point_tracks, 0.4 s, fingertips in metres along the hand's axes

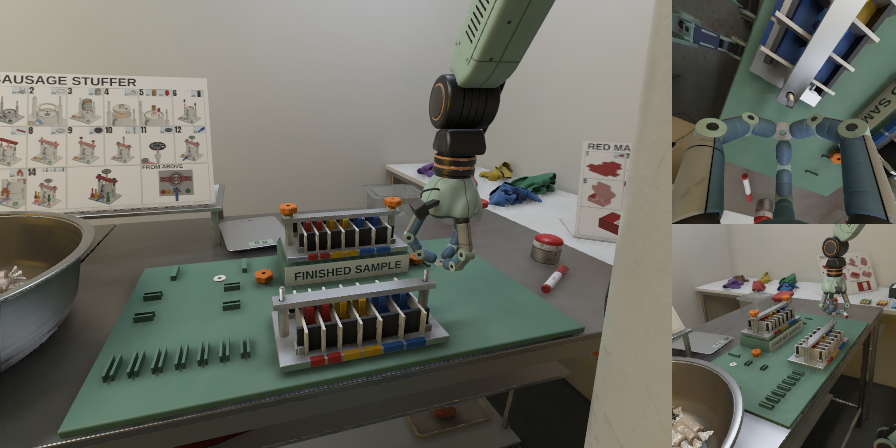R 175 65 561, -1 94 35, -27 -34 90, 18, tips 0 -18 133, 13 8 132, -15 8 133. Base. Camera 1225, 2 -94 -35
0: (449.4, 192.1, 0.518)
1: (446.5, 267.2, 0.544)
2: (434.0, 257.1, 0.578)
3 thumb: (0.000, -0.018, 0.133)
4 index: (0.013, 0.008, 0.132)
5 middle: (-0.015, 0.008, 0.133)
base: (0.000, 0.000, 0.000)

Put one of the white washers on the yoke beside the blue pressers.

0: (434.4, 194.3, 0.501)
1: (429.2, 269.8, 0.532)
2: (422.0, 263.4, 0.552)
3 thumb: (0.000, -0.016, 0.131)
4 index: (0.011, 0.006, 0.130)
5 middle: (-0.011, 0.006, 0.130)
